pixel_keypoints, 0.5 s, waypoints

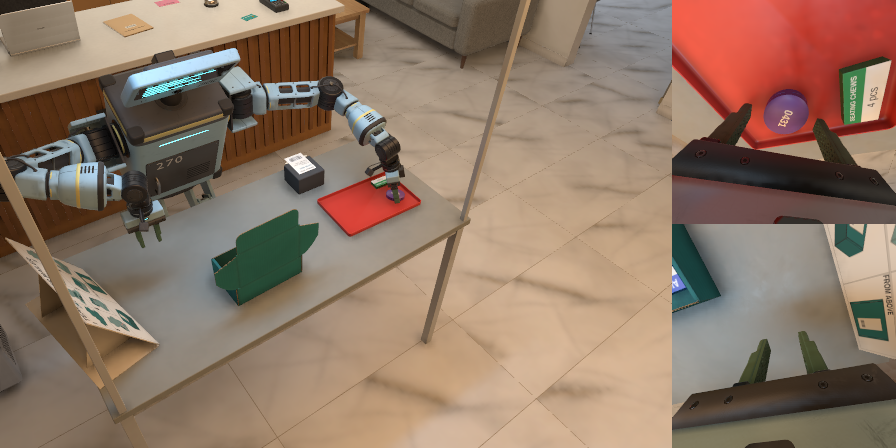R -559 48 1606, -3 72 70, -83 37 -42, 40. L 230 -122 2050, 22 71 67, 0 -68 73, 87. Base. Camera 2178, 4 -72 -70

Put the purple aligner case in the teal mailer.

R306479500 L554418504557442501560467506 B500500500
